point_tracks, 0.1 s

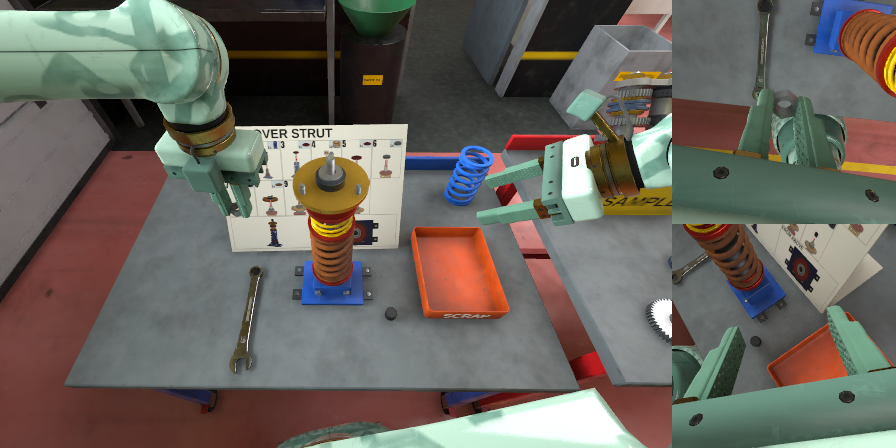R 233 -39 442, -64 18 75, 42 -73 54, 70. L -146 -25 432, -1 60 80, 99 9 -6, 18. Base. Head -10 53. Camera 644, 0 -60 -80
0: (594.9, 172.1, 0.353)
1: (486.4, 218.6, 0.418)
2: (494.9, 177.5, 0.467)
10: (207.1, 137.5, 0.336)
11: (247.9, 207.0, 0.430)
12: (222.4, 204.6, 0.433)
base: (0.000, 0.000, 0.000)
head: (-0.176, 0.924)

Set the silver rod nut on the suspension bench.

0: (594.5, 172.0, 0.353)
1: (486.0, 218.6, 0.418)
2: (494.6, 177.5, 0.467)
10: (201.8, 155.1, 0.352)
11: (236.1, 218.5, 0.446)
12: (224.0, 215.6, 0.450)
head: (-0.173, 0.926)
